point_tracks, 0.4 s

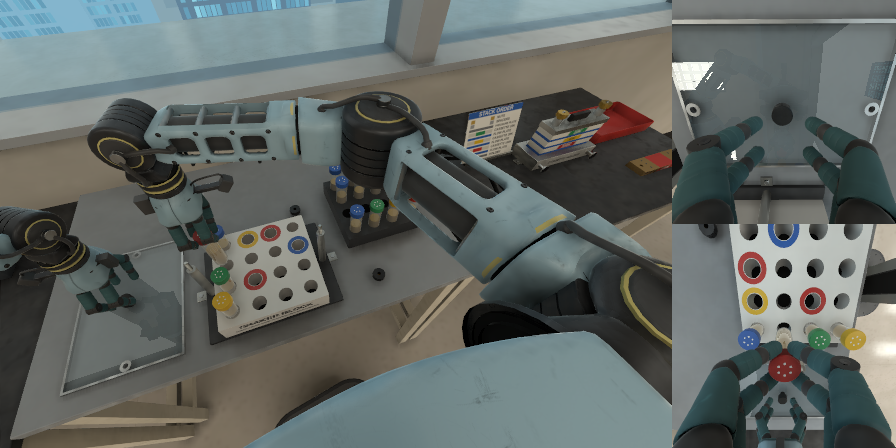R -253 21 510, 0 59 81, 34 76 -55, 4, tips 19 -9 129, 19 11 130, -19 14 130, -19 -13 130. L -454 140 568, 0 59 81, -32 -77 56, 43, tips 19 29 131, 19 -30 131, -19 -30 131, -19 30 131. Base. Camera 609, 0 -59 -81
0: (170.8, 190.7, 0.413)
1: (201.6, 229.1, 0.516)
2: (202.4, 239.1, 0.503)
3: (0.019, -0.009, 0.129)
4: (0.019, 0.011, 0.130)
5: (-0.019, 0.014, 0.130)
6: (-0.019, -0.013, 0.130)
10: (76.9, 262.6, 0.471)
11: (122.8, 276.2, 0.585)
12: (119.0, 303.0, 0.550)
13: (0.019, 0.029, 0.131)
14: (0.019, -0.030, 0.131)
15: (-0.019, -0.030, 0.131)
16: (-0.019, 0.030, 0.131)
base: (0.000, 0.000, 0.000)

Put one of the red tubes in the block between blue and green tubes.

0: (177.7, 196.6, 0.426)
1: (206.4, 233.7, 0.528)
2: (207.1, 241.8, 0.517)
3: (0.018, -0.004, 0.127)
4: (0.019, 0.000, 0.125)
5: (-0.019, 0.003, 0.126)
6: (-0.019, 0.000, 0.125)
10: (77.1, 262.4, 0.471)
11: (123.0, 276.0, 0.585)
12: (119.1, 303.1, 0.550)
13: (0.019, 0.030, 0.131)
16: (-0.019, 0.029, 0.132)
